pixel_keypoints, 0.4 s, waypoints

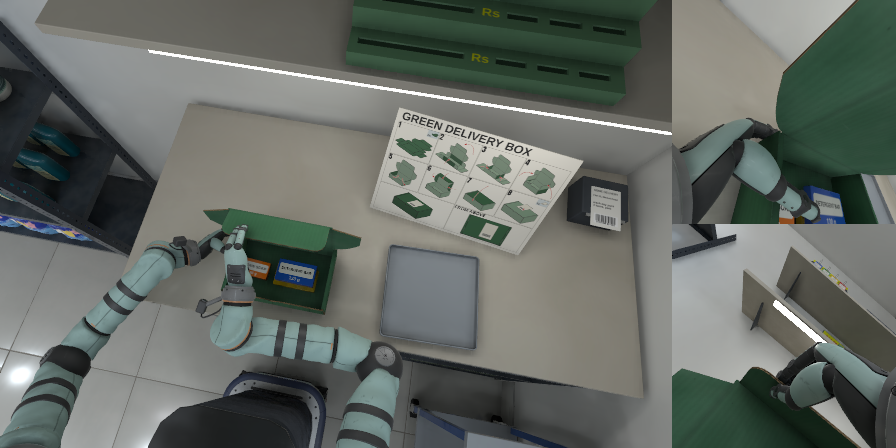R -198 16 803, 1 -71 70, 9 -70 -71, 0, tips 13 34 104, 18 42 105, 3 43 105. L -230 52 981, 98 21 5, -9 63 -77, 81, tips 12 10 103, 18 -89 104, 4 -90 105. Base. Camera 1861, 1 -34 -94

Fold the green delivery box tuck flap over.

R399584551409514530407506528t505534477i497474483m501486491 L362513500403550501414510500t500500500i500501500m500500500 B500500500
